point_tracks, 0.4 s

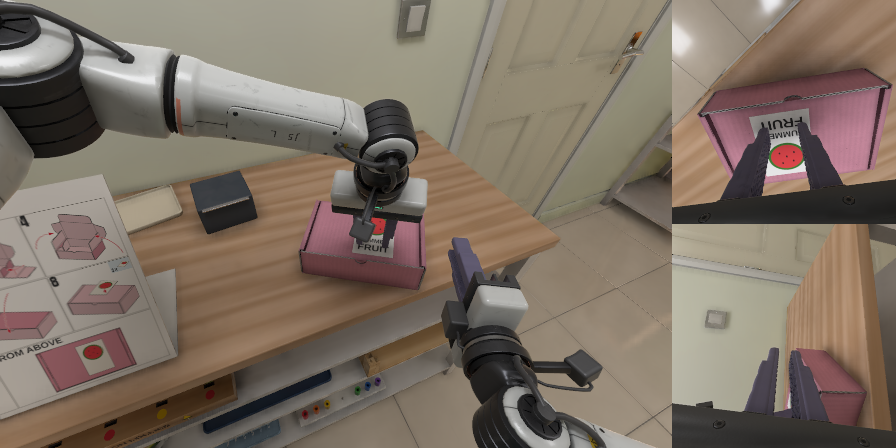R 199 43 484, 13 -57 82, -2 82 57, 14. L 68 26 553, 6 46 88, -98 -13 13, 36. Base. Head 6 45. Camera 501, 0 -71 -70
0: (477.4, 309.2, 0.387)
1: (460.8, 241.6, 0.475)
2: (455.3, 257.9, 0.494)
10: (376.1, 203.2, 0.447)
11: (356.9, 235.1, 0.557)
12: (387.0, 239.1, 0.550)
base: (0.000, 0.000, 0.000)
head: (0.100, 0.781)

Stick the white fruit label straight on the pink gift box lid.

0: (477.3, 309.1, 0.387)
1: (464.1, 231.4, 0.463)
2: (452.2, 266.7, 0.506)
10: (377.9, 188.7, 0.422)
11: (348.0, 223.8, 0.534)
12: (398.8, 230.4, 0.522)
